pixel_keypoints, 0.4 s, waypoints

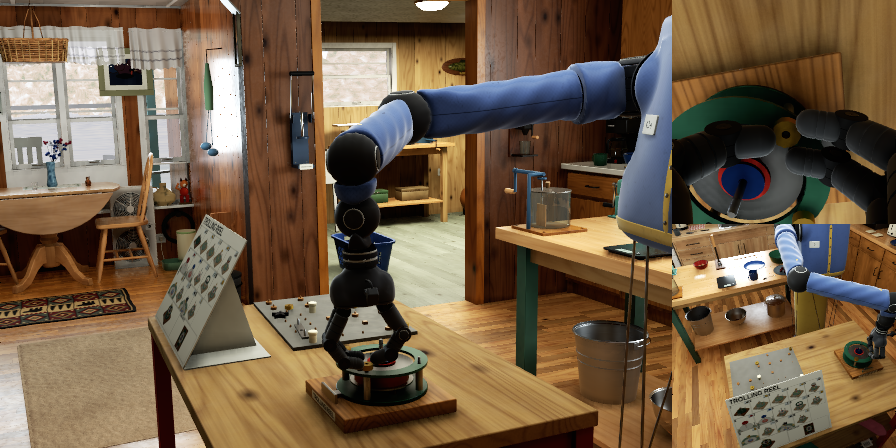R 55 245 1304, 7 98 17, -99 9 -12, 10, tips 0 -18 158, 15 18 160, -15 12 158. Base. Camera 1396, -3 -99 -17

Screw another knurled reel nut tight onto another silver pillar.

R525610500540708501520711498t500498500i500500500m500502500
